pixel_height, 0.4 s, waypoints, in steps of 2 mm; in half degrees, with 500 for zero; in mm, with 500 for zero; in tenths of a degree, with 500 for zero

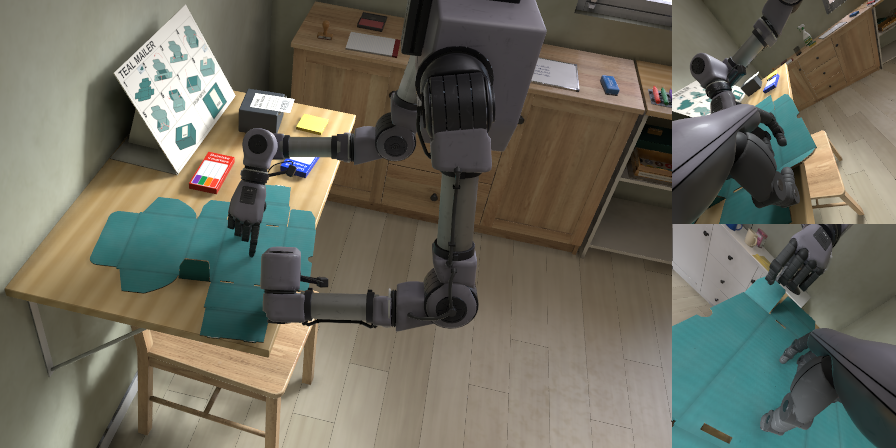R -89 1136 1230, -7 100 -1, -8 -1 -100, 50, tips 15 2 125, 24 90 126, 5 44 73, -11 40 65, -27 38 58. L 8 1106 1061, 3 99 16, 1 16 -99, 18, tips 16 -24 108, 23 -69 110, 5 -43 74, -11 -40 66, -27 -37 59. Base. Camera 2133, 6 66 75, 100 -10 0

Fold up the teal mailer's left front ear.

R251240494501500500503t500499500i500502500m500500500r500500500l500500500 L292265523500500500496t500496499i500500500m500500499r500500500l500500500 B500500500
